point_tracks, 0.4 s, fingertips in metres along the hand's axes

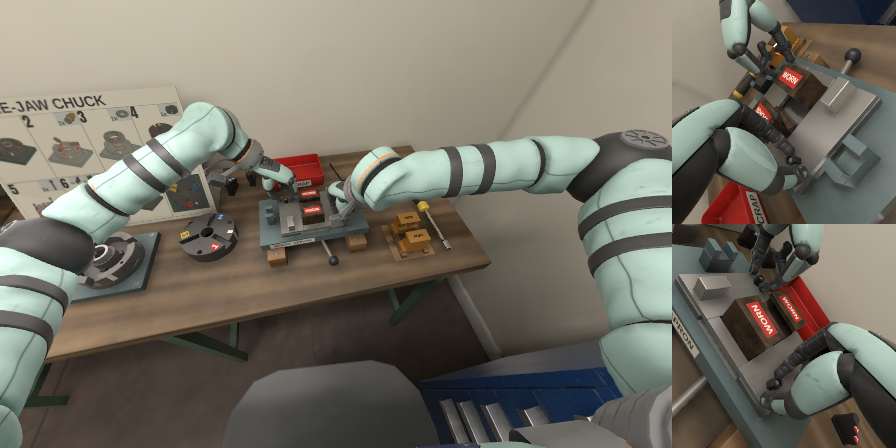R 6 -21 511, -2 60 80, -49 -70 52, 9, tips 12 24 105, 13 55 105, 6 37 61. L -123 -60 537, -2 59 81, -100 5 -6, 7, tips 14 -26 104, 13 -53 105, 5 -38 53. Base. Camera 488, 2 -59 -80
0: (339.4, 172.5, 0.415)
1: (340.6, 218.0, 0.503)
2: (334.4, 209.4, 0.518)
3 thumb: (0.012, 0.024, 0.105)
4 index: (0.013, 0.055, 0.105)
5 middle: (0.006, 0.037, 0.061)
10: (273.9, 156.5, 0.440)
11: (278.1, 198.2, 0.536)
12: (289.4, 197.8, 0.537)
13 thumb: (0.014, -0.026, 0.104)
14 index: (0.013, -0.053, 0.105)
15 middle: (0.005, -0.038, 0.053)
base: (0.000, 0.000, 0.000)

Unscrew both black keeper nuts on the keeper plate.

0: (339.4, 172.3, 0.415)
1: (335.1, 217.7, 0.503)
2: (339.6, 208.5, 0.519)
4 index: (0.012, 0.054, 0.105)
5 middle: (0.006, 0.037, 0.063)
10: (274.5, 156.2, 0.440)
11: (280.7, 194.5, 0.543)
12: (288.1, 201.2, 0.530)
13 thumb: (0.013, -0.024, 0.105)
14 index: (0.013, -0.055, 0.105)
15 middle: (0.005, -0.037, 0.060)
